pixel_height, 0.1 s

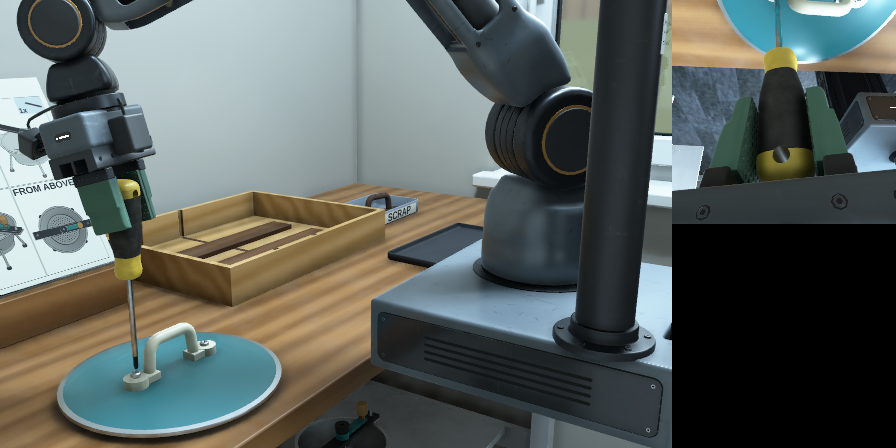R -215 163 673, 24 97 -8, 33 0 94, 32. Base. Camera 368, 0 25 97, 100 1 0

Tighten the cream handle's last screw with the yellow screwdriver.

R122214205500448500490 B500500500
